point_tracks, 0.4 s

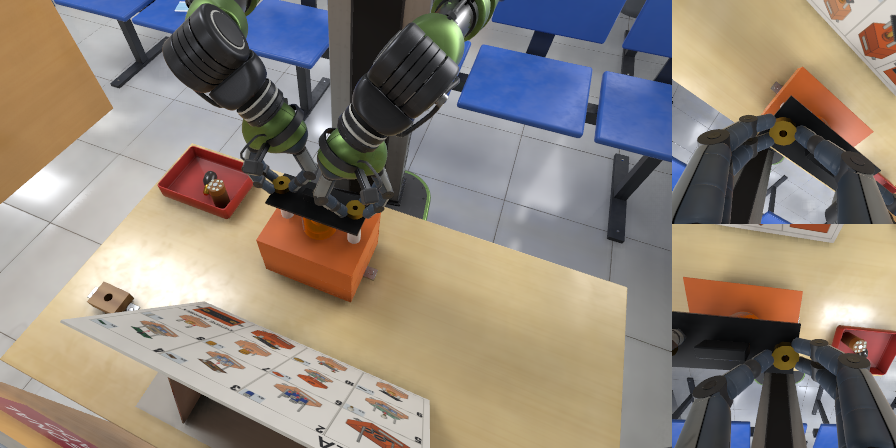R -86 -66 660, -2 55 83, -98 -19 10, 18, tips 0 -18 144, 12 17 145, -12 17 145. L 28 -26 628, 7 56 82, -98 18 -5, 19, tips 0 19 144, 12 -17 146, -12 -17 146. Base. Camera 693, -2 -57 -82
0: (273.4, 125.4, 0.560)
1: (292.8, 183.7, 0.658)
2: (269.7, 179.5, 0.662)
3: (0.000, -0.018, 0.144)
4: (0.012, 0.017, 0.145)
5: (-0.012, 0.017, 0.145)
10: (351.0, 150.1, 0.529)
11: (341.1, 208.2, 0.627)
12: (366.1, 203.6, 0.629)
13: (0.000, 0.019, 0.144)
14: (0.012, -0.017, 0.146)
15: (-0.012, -0.017, 0.146)
base: (0.000, 0.000, 0.000)

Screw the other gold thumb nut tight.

0: (270.1, 125.7, 0.558)
1: (282.4, 186.9, 0.652)
2: (278.8, 176.1, 0.664)
3: (0.000, 0.007, 0.132)
4: (0.012, -0.002, 0.137)
5: (-0.012, -0.002, 0.137)
10: (352.8, 147.1, 0.531)
11: (348.2, 200.4, 0.634)
12: (358.4, 209.2, 0.623)
13: (0.000, -0.002, 0.134)
14: (0.012, -0.002, 0.140)
15: (-0.012, -0.003, 0.140)
